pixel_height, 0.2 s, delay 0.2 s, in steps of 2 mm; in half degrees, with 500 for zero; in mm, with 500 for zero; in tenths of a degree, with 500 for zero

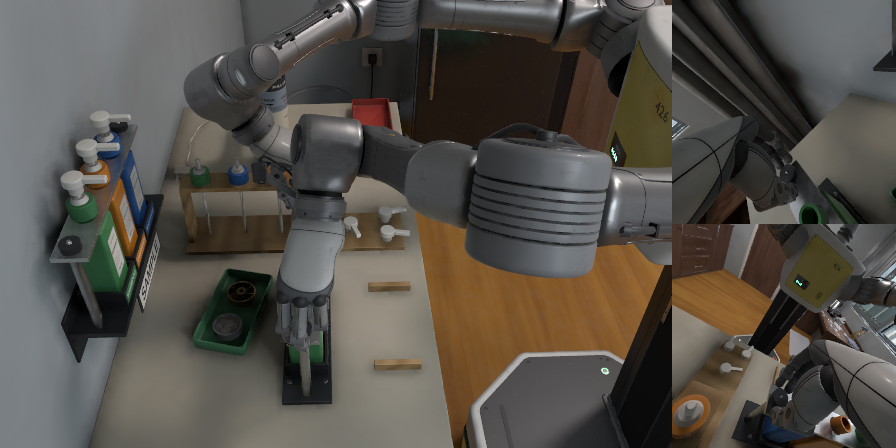R -61 680 829, 0 100 0, 99 0 -16, 27, tips 15 29 134, 26 72 136, 7 72 135, -11 44 71. L -56 679 578, 0 100 0, 18 0 98, 28, tips 15 -29 134, 25 -72 136, 7 -73 136, -11 -43 71. Base. Camera 1638, -1 66 75, 100 2 0

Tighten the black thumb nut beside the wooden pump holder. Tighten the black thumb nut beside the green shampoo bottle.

R303200479501519501490t500506501i500495500m500497499r500500499 L300323479501519500477t501490499i500507499m500507498r500500500 B500500500
